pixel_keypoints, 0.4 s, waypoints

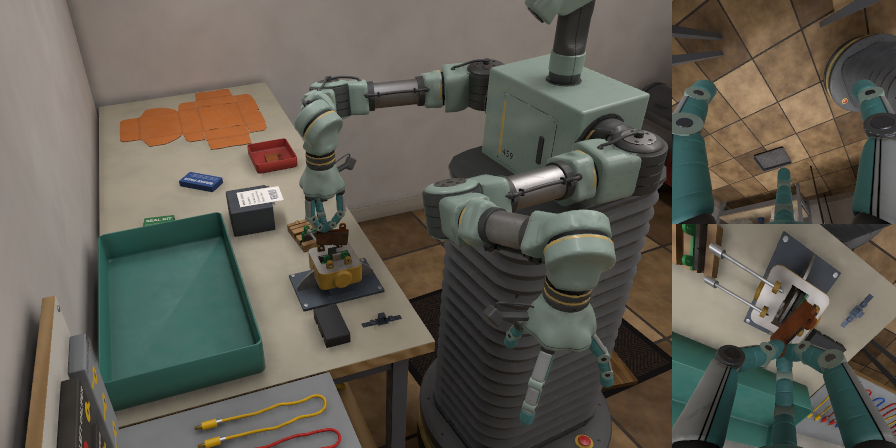R -25 3 1316, 4 83 55, 31 52 -80, 0, tips 0 -8 144, 1 5 143, -4 3 144. L 307 221 885, 4 83 56, -43 -49 76, 142, tips 0 82 147, 71 -41 147, -71 -41 147. Base. Camera 903, -4 -83 -55

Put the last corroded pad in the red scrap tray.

R478381593465442595483459579t500530477i469479464m534479461 L723633500 B500500500
